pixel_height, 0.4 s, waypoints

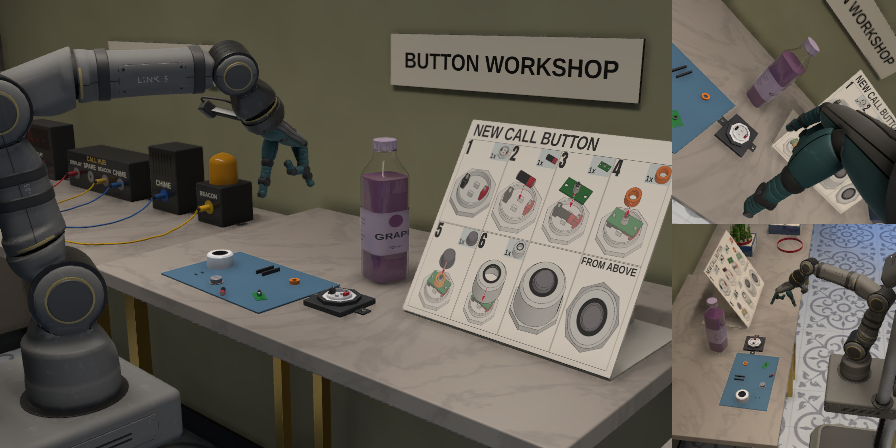R -79 274 1230, 0 100 0, 71 0 70, 61, tips 13 -11 103, 13 89 104, 5 37 63. Base. Camera 513, 0 26 96, 100 1 0

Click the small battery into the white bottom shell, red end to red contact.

R286185239500500500499t500500500i501500500m500500500 B516473524
